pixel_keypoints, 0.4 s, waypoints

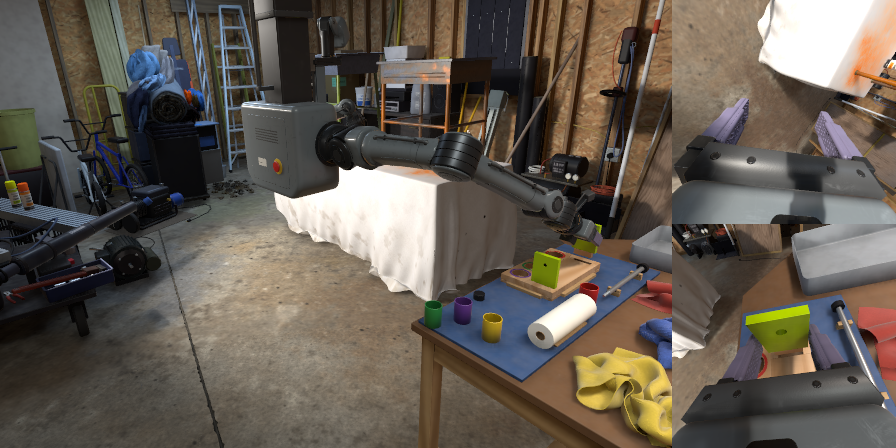R 719 38 1238, 69 30 65, 60 27 -76, 65. L 181 -314 2016, 46 60 66, 52 -78 35, 94. Base. Camera 613, -4 -94 -35

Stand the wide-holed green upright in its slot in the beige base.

R731502501733515498759525504 L527372500 B500500500
